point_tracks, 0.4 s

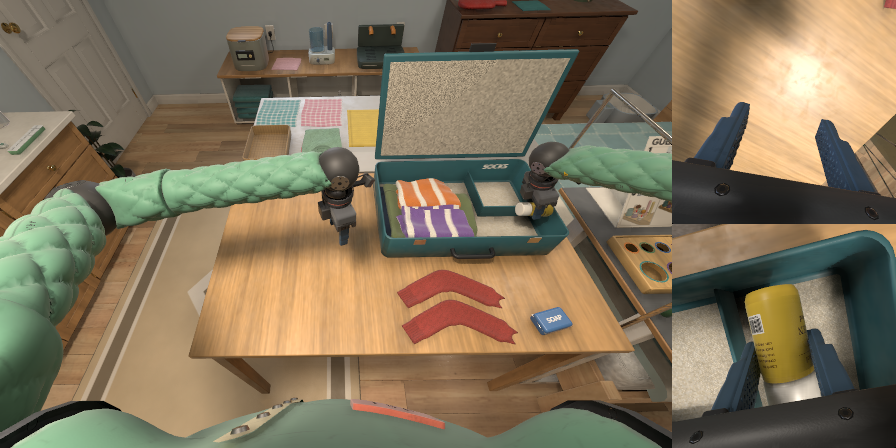R 616 -45 911, 31 59 75, 1 79 -62, 41. L 7 17 757, 2 61 79, 35 74 -58, 60. Base. Head 0 52. Camera 1620, -2 -61 -79
0: (540.6, 181.8, 0.821)
1: (528.2, 201.2, 0.929)
2: (536.6, 216.0, 0.892)
10: (337.1, 198.0, 0.662)
11: (343.2, 241.4, 0.734)
12: (332.3, 218.3, 0.780)
base: (0.000, 0.000, 0.000)
head: (-0.001, 0.908)

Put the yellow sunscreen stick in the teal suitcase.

0: (535.9, 188.8, 0.842)
1: (524.6, 207.4, 0.949)
2: (532.0, 221.0, 0.914)
10: (336.9, 198.1, 0.662)
11: (343.0, 241.5, 0.733)
12: (332.1, 218.3, 0.780)
